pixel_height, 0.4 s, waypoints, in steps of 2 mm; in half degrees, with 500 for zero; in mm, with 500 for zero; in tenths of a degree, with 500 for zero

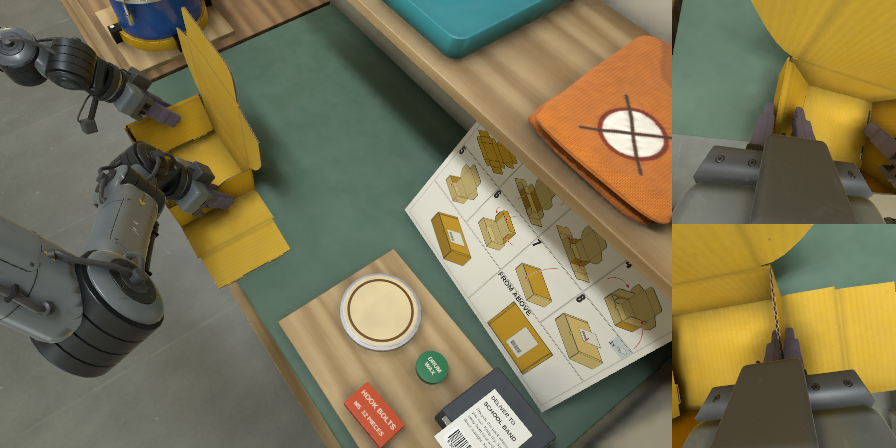R -223 817 528, 43 86 28, 55 0 -83, 6. L -344 770 703, 51 83 22, 56 -13 -82, 28. Base. Camera 1638, 0 87 50, 100 1 0

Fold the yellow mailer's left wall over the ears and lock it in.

R220205403501498498494 L173123418501504502499 B500500500
